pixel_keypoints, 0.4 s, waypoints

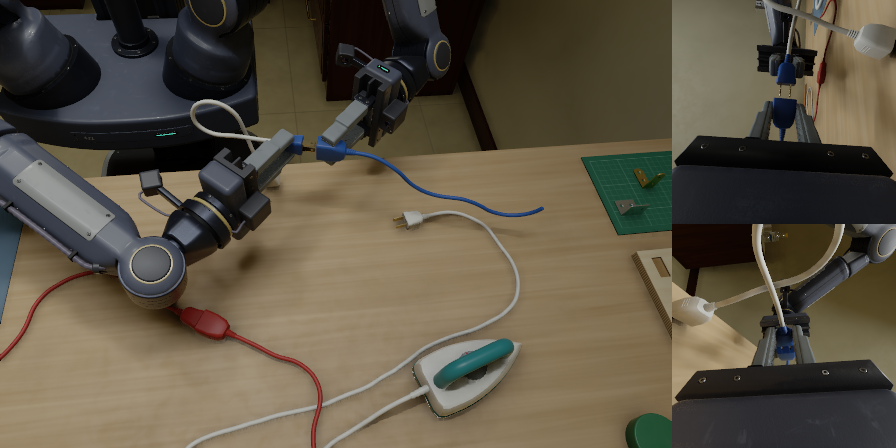R -68 -99 629, 58 -69 43, 5 -50 -86, 22. L -5 -102 636, -60 67 -44, -6 51 86, 29. Camera 1400, 5 -51 -86

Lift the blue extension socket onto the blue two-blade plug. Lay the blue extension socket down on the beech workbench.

R388481499451394484451379513 L546306500495390481495374520
